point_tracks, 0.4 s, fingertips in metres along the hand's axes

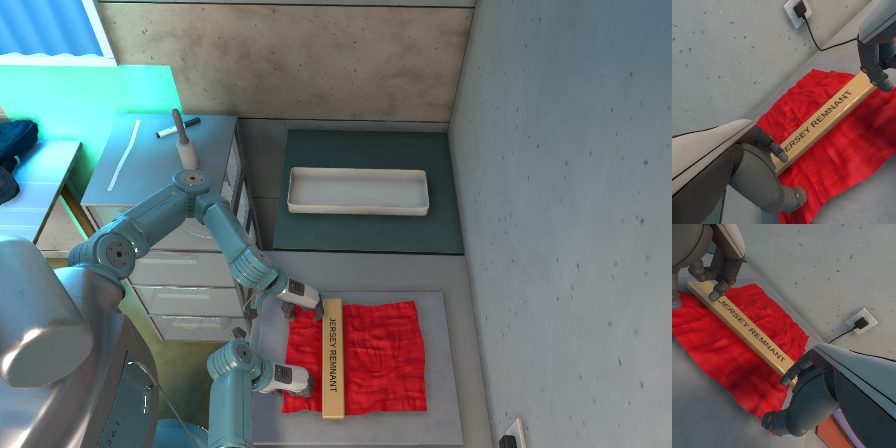R -95 368 1156, -1 62 78, 100 -1 2, 27, tips 15 17 125, 15 76 126, 6 43 75. L -75 222 1261, 0 62 78, -100 2 -1, 27, tips 15 -18 124, 15 -75 126, 6 -44 74. Camera 1194, 0 -62 -79
0: (288.6, 368.8, 1.062)
1: (281.0, 391.0, 1.155)
2: (302.5, 390.8, 1.156)
3 thumb: (0.015, 0.017, 0.125)
4 index: (0.015, 0.076, 0.126)
5 middle: (0.006, 0.043, 0.075)
10: (301.0, 289.6, 1.167)
11: (293.9, 316.1, 1.261)
12: (313.5, 315.7, 1.261)
13 thumb: (0.015, -0.018, 0.124)
14 index: (0.015, -0.075, 0.126)
15 middle: (0.006, -0.044, 0.074)

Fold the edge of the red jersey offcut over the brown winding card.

0: (289.3, 370.7, 1.078)
1: (282.0, 392.3, 1.172)
2: (303.2, 392.0, 1.173)
5 middle: (0.006, 0.043, 0.074)
10: (291.8, 286.5, 1.200)
11: (285.5, 312.1, 1.295)
12: (304.9, 311.7, 1.295)
13 thumb: (0.015, -0.017, 0.124)
14 index: (0.015, -0.076, 0.126)
